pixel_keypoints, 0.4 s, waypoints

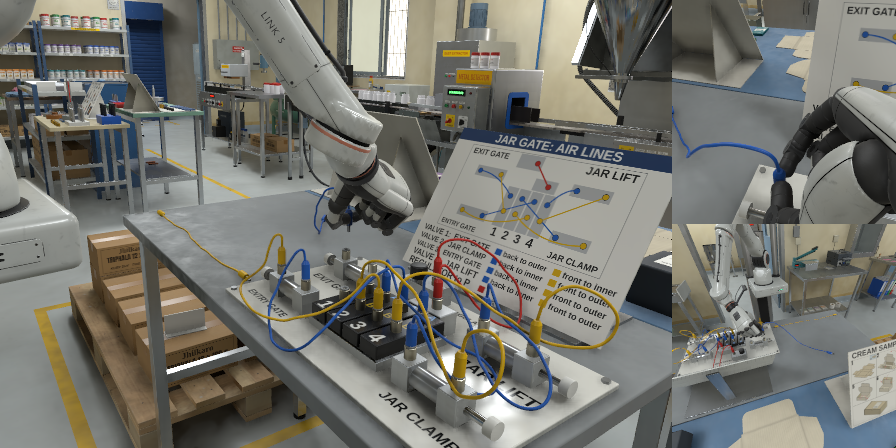R 25 0 958, -33 63 70, 82 -17 54, 0, tips 25 52 154, 28 80 157, 9 64 89, -14 61 79, -31 59 73. Base. Camera 390, 2 -96 -29

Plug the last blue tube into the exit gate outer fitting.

R538431501508501499517498499t504518490i502484490m500500499r499501499l500501499 B500500500
